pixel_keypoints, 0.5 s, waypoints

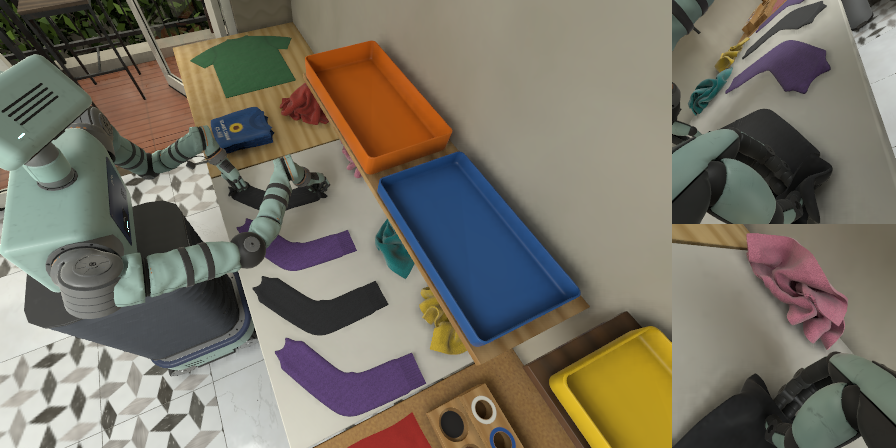R -69 -119 1117, -1 51 86, 90 -36 22, 6, tips 14 35 100, 17 52 103, 4 56 103. L -355 -129 1120, -2 51 86, -86 -45 25, 7, tips 14 -35 100, 17 -51 103, 4 -56 103. Base. Camera 1696, 1 -51 -86

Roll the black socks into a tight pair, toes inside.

R476417499476451500480449498t500503500i500495500m500495500 L392412498399444497403447500t500496500i500507500m500507501 B500500500
